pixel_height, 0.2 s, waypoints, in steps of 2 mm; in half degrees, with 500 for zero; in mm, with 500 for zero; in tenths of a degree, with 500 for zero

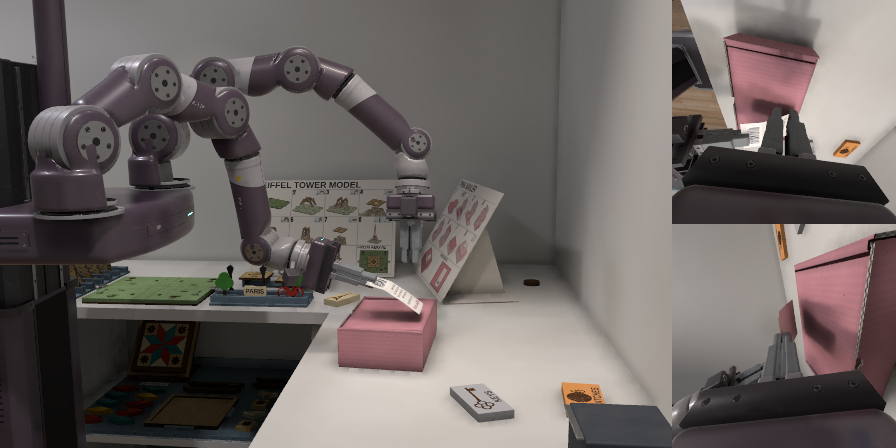R 57 305 1337, 94 28 -21, -27 96 7, 0. L 143 276 1408, -5 97 -22, 97 -1 -24, 10. Base. Camera 1208, 0 15 99, 100 2 0

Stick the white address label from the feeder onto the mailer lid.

R365278451500500501501 L410256466 B500500500
